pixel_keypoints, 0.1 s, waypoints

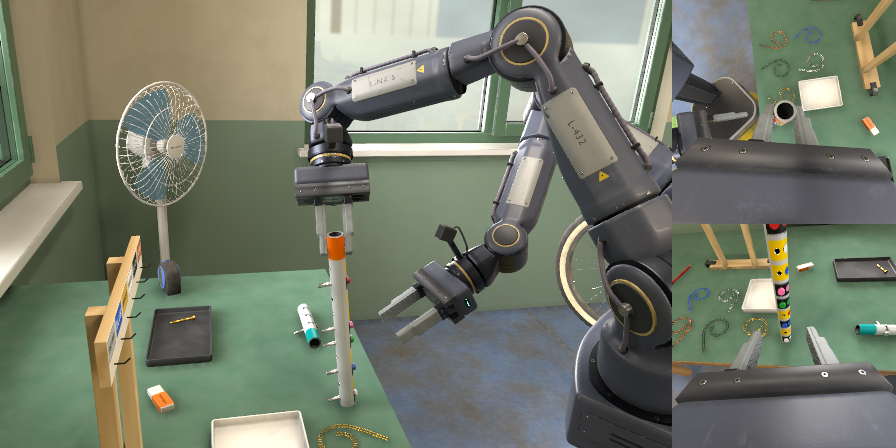R 96 162 908, -83 55 -9, -32 -33 89, 59. L 0 34 831, 6 97 -25, -100 7 1, 25. Camera 582, 4 -94 -33

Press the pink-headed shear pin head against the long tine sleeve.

R609580491554653511544635473 L494427500493543502506541502
